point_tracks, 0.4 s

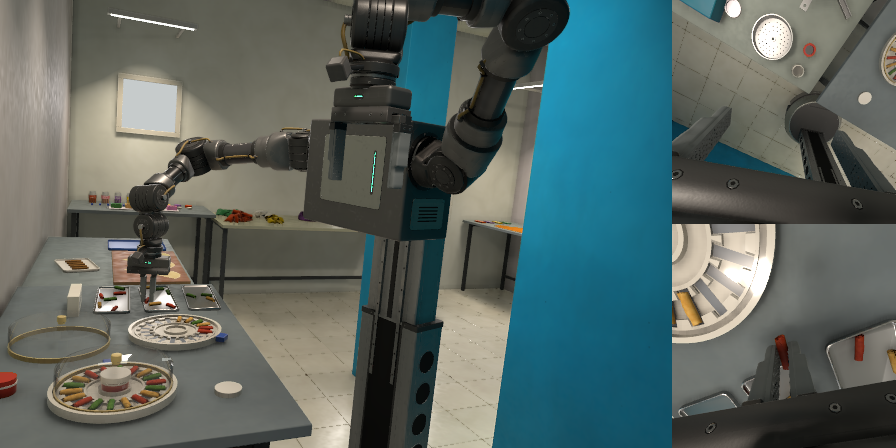R -540 210 1495, -10 99 13, -98 -7 -19, 11. L 39 -68 737, -9 99 13, -66 -16 74, 110. Base. Camera 509, 9 -99 -13
0: (148.7, 255.4, 1.480)
1: (152.2, 296.6, 1.498)
2: (140.8, 296.1, 1.492)
10: (371.2, 88.0, 0.722)
11: (332.5, 170.8, 0.785)
12: (396.9, 179.1, 0.689)
base: (0.000, 0.000, 0.000)

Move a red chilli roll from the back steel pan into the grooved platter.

0: (166.9, 263.9, 1.435)
1: (170.6, 305.8, 1.457)
2: (159.1, 306.4, 1.443)
10: (371.4, 87.9, 0.722)
11: (332.6, 170.7, 0.785)
12: (397.1, 178.9, 0.690)
